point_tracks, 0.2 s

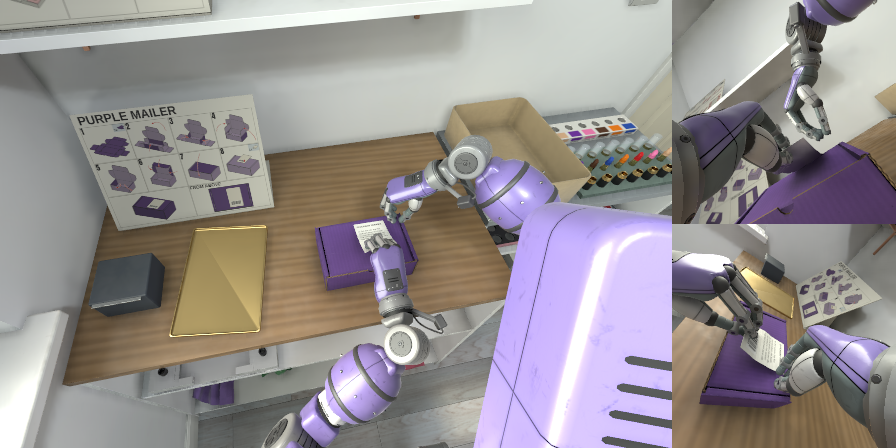R 146 -15 780, 0 57 82, -99 -12 9, 4, tips 15 37 125, 21 56 125, 4 56 126, -12 57 122. L 97 47 733, -19 -37 91, 9 91 40, 0, tips 15 -40 124, 21 -51 125, 4 -51 125, -12 -48 121. Base. Camera 1548, 0 -57 -82
0: (406.0, 182.4, 0.682)
1: (402.1, 217.3, 0.779)
2: (391.9, 216.0, 0.781)
3: (0.015, 0.037, 0.125)
4: (0.021, 0.056, 0.125)
5: (0.004, 0.056, 0.126)
6: (-0.012, 0.057, 0.122)
10: (398.5, 271.6, 0.624)
11: (379.1, 248.0, 0.737)
12: (378.8, 240.0, 0.729)
13: (0.015, -0.040, 0.124)
14: (0.021, -0.051, 0.125)
15: (0.004, -0.051, 0.125)
16: (-0.012, -0.048, 0.121)
base: (0.000, 0.000, 0.000)

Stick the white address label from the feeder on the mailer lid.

0: (388.8, 188.1, 0.683)
1: (387.1, 222.2, 0.781)
2: (376.9, 220.9, 0.783)
4: (0.021, 0.057, 0.125)
5: (0.004, 0.056, 0.125)
10: (398.4, 278.8, 0.634)
11: (379.3, 254.5, 0.747)
12: (379.0, 246.6, 0.739)
13: (0.017, -0.049, 0.121)
14: (0.020, -0.044, 0.123)
15: (0.005, -0.049, 0.124)
16: (-0.012, -0.047, 0.121)
